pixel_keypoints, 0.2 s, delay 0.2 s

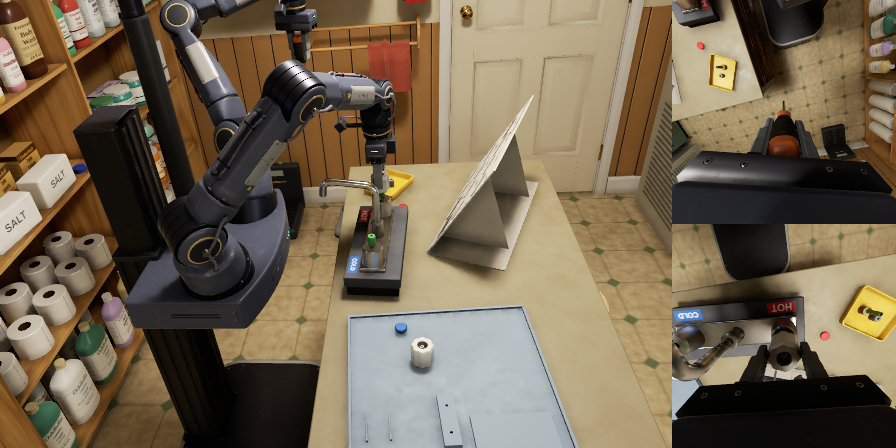R 109 -114 1383, 10 82 57, 16 -58 80, 45. L -100 -480 1570, 10 82 56, -90 -17 40, 29. Base. Camera 867, -10 -82 -57

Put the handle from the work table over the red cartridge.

R540372504541445507544428501 L458182500461246496468247504 B500500500
